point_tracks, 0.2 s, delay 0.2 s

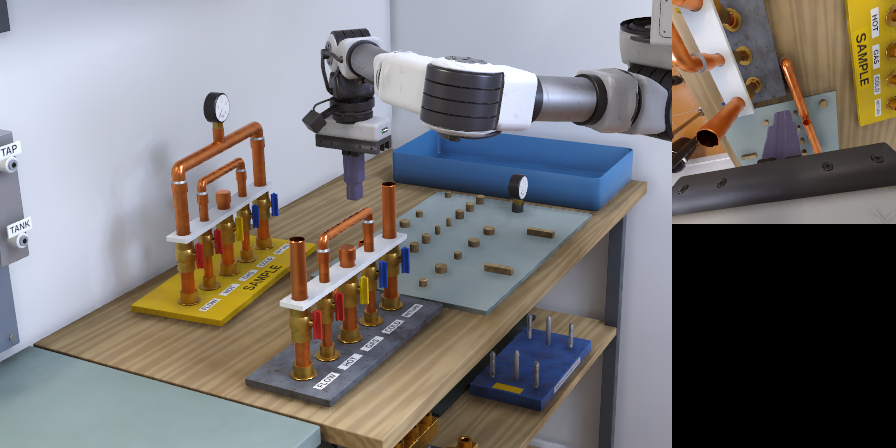R 30 -51 1770, 3 94 34, -86 -15 50, 0. Base. Camera 756, -4 -94 -34
0: (351.6, 116.8, 1.729)
1: (359.2, 191.4, 1.765)
2: (348.3, 189.6, 1.775)
base: (0.000, 0.000, 0.000)

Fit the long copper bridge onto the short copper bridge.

0: (353.4, 131.4, 1.779)
1: (371.5, 205.0, 1.808)
2: (339.6, 200.6, 1.833)
